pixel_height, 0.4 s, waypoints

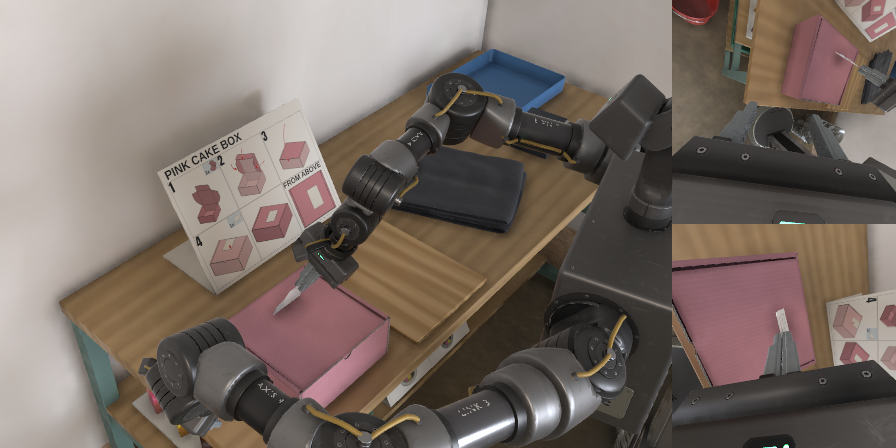R -54 989 1010, -46 88 14, -66 -44 61, 0. L -154 935 703, 16 83 54, 58 -52 63, 73. Base. Camera 1188, 0 64 77, 100 -1 0

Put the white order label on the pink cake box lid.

R317309153500500500501 L230397253 B500500500
